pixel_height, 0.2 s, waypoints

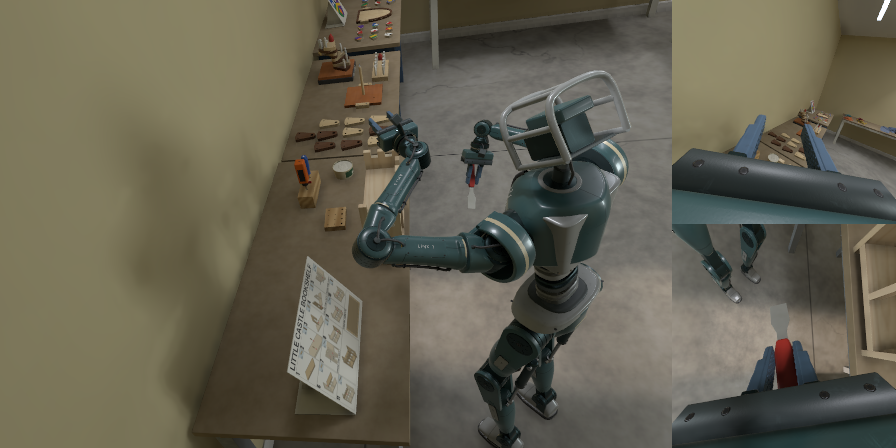R 334 1227 1453, -25 90 -35, -96 -28 -4, 25. L 6 744 1216, -41 -6 91, 91 0 41, 50. Base. Camera 1386, -12 68 72, 99 17 0

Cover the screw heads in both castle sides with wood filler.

R473174154488526502475 L380118642
